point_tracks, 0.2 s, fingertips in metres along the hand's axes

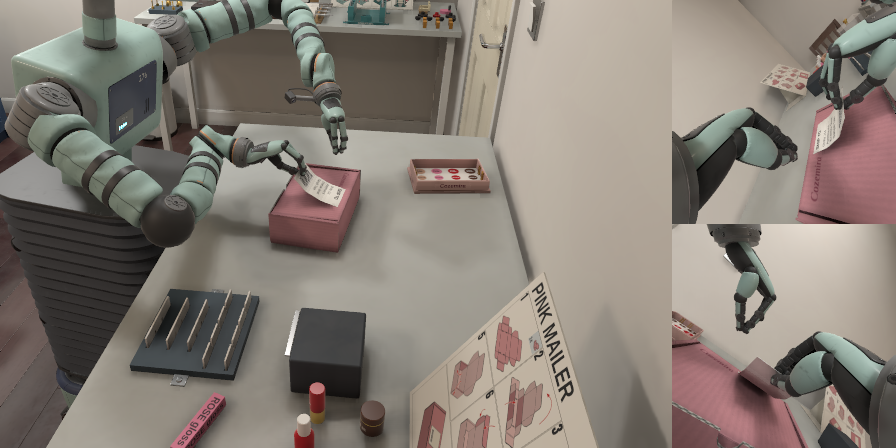R -76 -114 1223, 73 61 30, 64 -48 -60, 0, tips 13 34 103, 17 42 104, 4 43 104. L 2 -168 1264, 13 96 24, -35 -19 92, 0, tips 12 -34 104, 18 -42 105, 3 -41 105. Base. Camera 726, 1 -83 -56
0: (256.9, 133.8, 1.187)
1: (297.2, 172.6, 1.229)
2: (302.8, 167.7, 1.217)
3 thumb: (0.013, 0.034, 0.103)
4 index: (0.017, 0.042, 0.104)
5 middle: (0.004, 0.043, 0.104)
10: (329.0, 93.4, 1.235)
11: (334.3, 147.7, 1.273)
12: (337.5, 148.3, 1.255)
13 thumb: (0.012, -0.034, 0.104)
14 index: (0.018, -0.042, 0.105)
15 middle: (0.003, -0.041, 0.105)
base: (0.000, 0.000, 0.000)

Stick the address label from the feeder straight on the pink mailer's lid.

0: (254.5, 140.7, 1.197)
1: (294.4, 179.0, 1.239)
2: (299.9, 174.2, 1.227)
3 thumb: (0.013, 0.043, 0.100)
4 index: (0.017, 0.036, 0.102)
5 middle: (0.004, 0.040, 0.102)
10: (327.8, 104.6, 1.220)
11: (333.2, 159.2, 1.258)
12: (336.4, 160.0, 1.240)
13 thumb: (0.013, -0.038, 0.103)
14 index: (0.018, -0.040, 0.104)
15 middle: (0.003, -0.040, 0.104)
